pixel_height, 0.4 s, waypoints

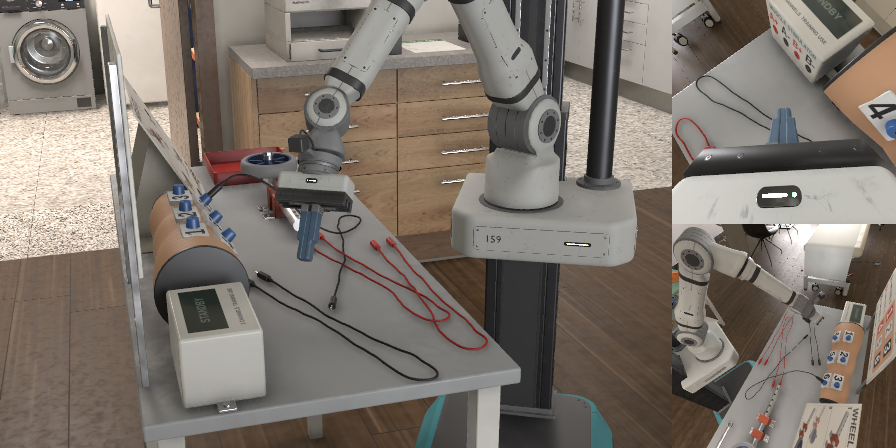R -59 506 1317, -17 83 -54, -95 0 30, 0. Base. Camera 624, -1 33 94, 100 3 0

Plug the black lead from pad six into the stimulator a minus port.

R310256105500496500526 B500500500
